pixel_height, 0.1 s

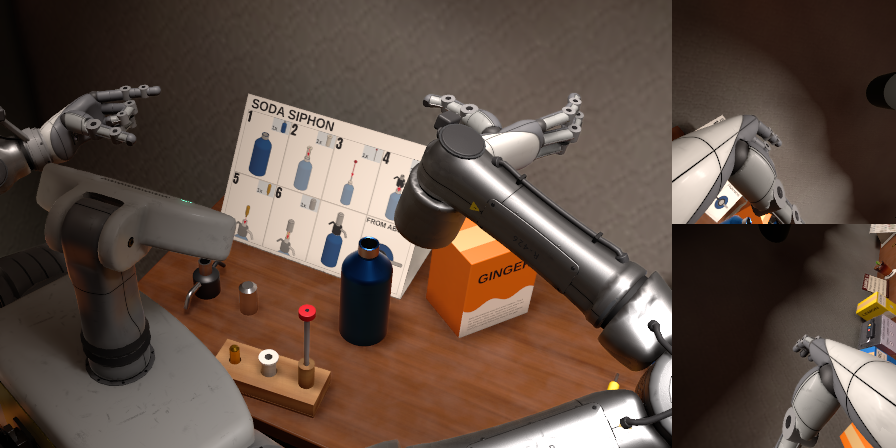R 228 585 972, -4 -8 100, 100 7 5, 104, tips 6 -39 115, 25 142 112, 7 143 112, -12 143 109. L -270 718 1109, 97 -17 -15, -16 0 -99, 73, tips 9 10 133, 17 -112 134, 6 -47 80, -11 -44 72. Base. Camera 1212, 2 64 77, 100 -3 0

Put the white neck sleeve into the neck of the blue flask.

R496085633499495502500t500504503i500495505m500495505r500495505 L144119483500501501487t502491501i500511501m500500500r500500500 B500500500
